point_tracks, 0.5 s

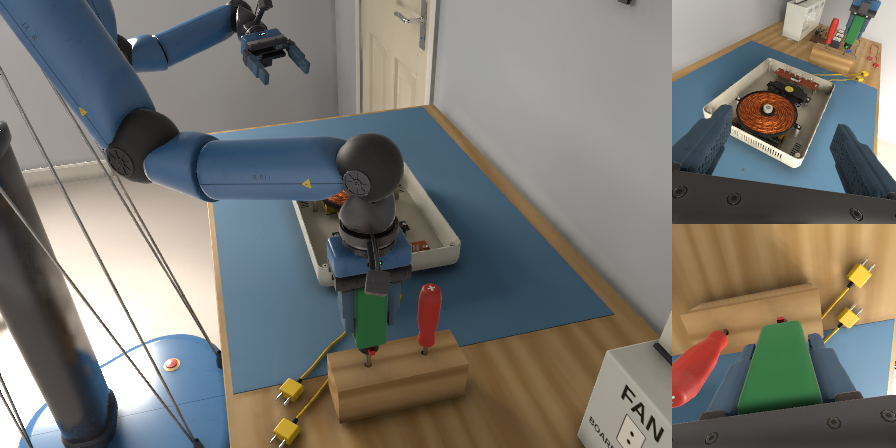R 43 121 745, 3 82 57, -97 16 -18, 46. L -113 -339 1254, 55 71 -44, -82 35 -45, 94. Base. Camera 690, -3 -82 -57
0: (367.9, 242.1, 0.676)
1: (391.4, 310.4, 0.750)
2: (343.1, 319.7, 0.739)
10: (257.9, 39.6, 1.307)
11: (261.7, 76.2, 1.228)
12: (305.9, 64.5, 1.279)
base: (0.000, 0.000, 0.000)

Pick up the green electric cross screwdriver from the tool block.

0: (365.3, 189.9, 0.637)
1: (387.4, 268.3, 0.710)
2: (343.9, 276.3, 0.700)
10: (257.6, 39.5, 1.307)
11: (261.4, 76.1, 1.228)
12: (305.6, 64.3, 1.280)
